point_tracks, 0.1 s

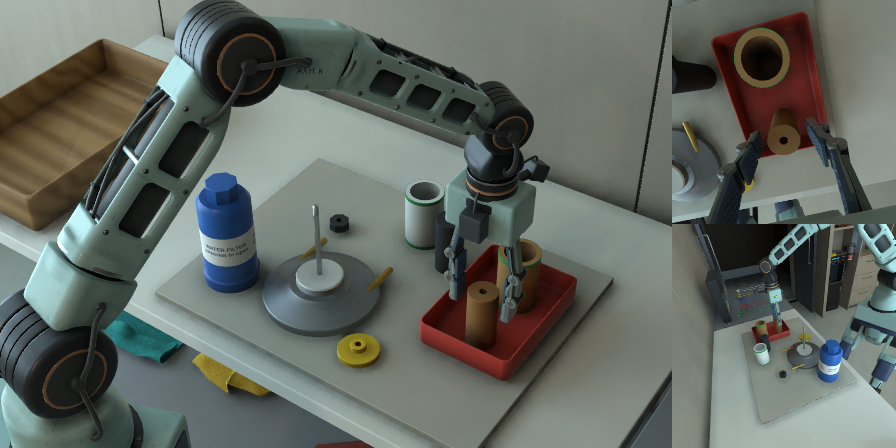R 195 93 1480, 3 77 63, 81 35 -46, 64. Base. Camera 1116, -4 -77 -63
0: (487.7, 223.2, 1.404)
1: (454.8, 281.4, 1.499)
2: (510.6, 305.8, 1.460)
base: (0.000, 0.000, 0.000)

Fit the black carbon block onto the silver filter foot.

0: (488.8, 204.6, 1.386)
1: (455.2, 264.8, 1.481)
2: (512.0, 288.7, 1.443)
